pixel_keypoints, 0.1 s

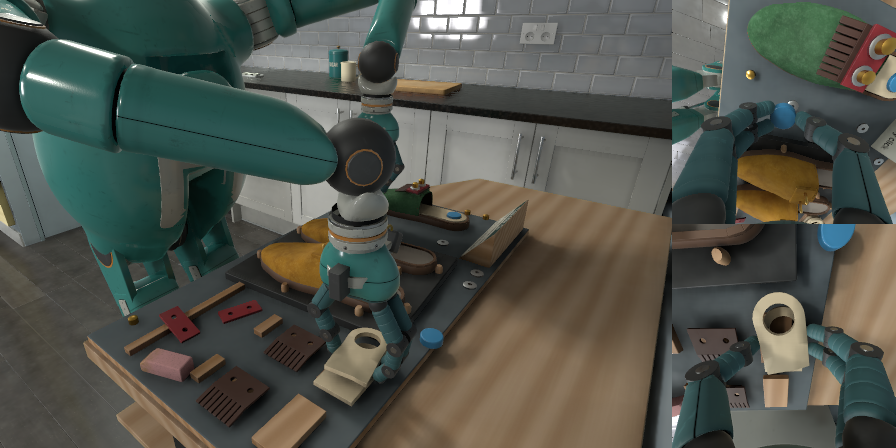R 27 150 498, 3 91 42, 83 21 -51, 50, tips 0 -34 146, 12 32 146, -12 34 147. L 78 -81 872, 0 90 43, 93 16 -34, 22, tips 0 21 145, 12 -18 147, -12 -18 146. Base. Camera 1192, 0 -90 -43

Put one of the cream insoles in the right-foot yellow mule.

R521548493499668492547698496t500501500i500500500m500498500 L539352500542440503530439497t500495499i500503498m500503499 B500500500
